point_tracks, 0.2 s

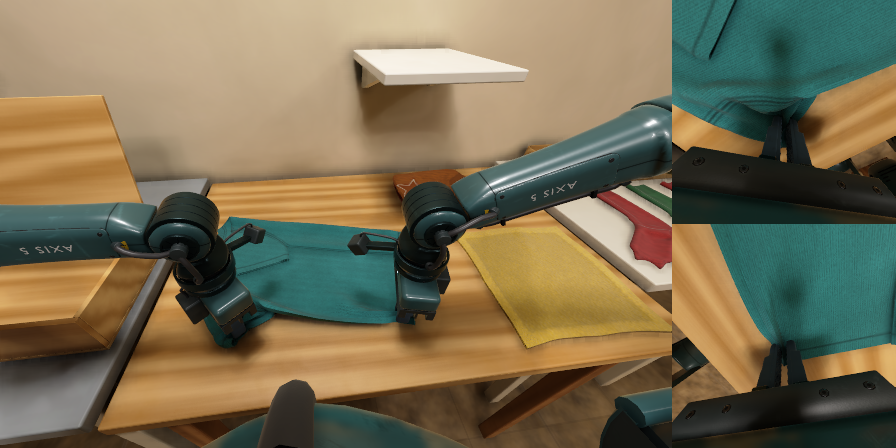R 113 147 435, 0 76 66, 11 -65 75, 9. L -164 163 416, 0 77 64, 73 43 -52, 9. Base. Head -8 40. Camera 1187, 0 -77 -64
0: (416.1, 263.7, 0.357)
1: (402.5, 318.0, 0.424)
2: (401.0, 302.3, 0.446)
10: (210.6, 277.1, 0.339)
11: (238.5, 330.0, 0.408)
12: (229.0, 318.5, 0.423)
base: (0.000, 0.000, 0.000)
head: (-0.139, 0.700)

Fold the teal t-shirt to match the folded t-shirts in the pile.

0: (415.6, 264.4, 0.359)
1: (402.2, 318.2, 0.427)
2: (400.9, 303.5, 0.447)
10: (211.5, 278.0, 0.342)
11: (238.6, 330.4, 0.411)
12: (229.8, 319.7, 0.425)
head: (-0.137, 0.702)
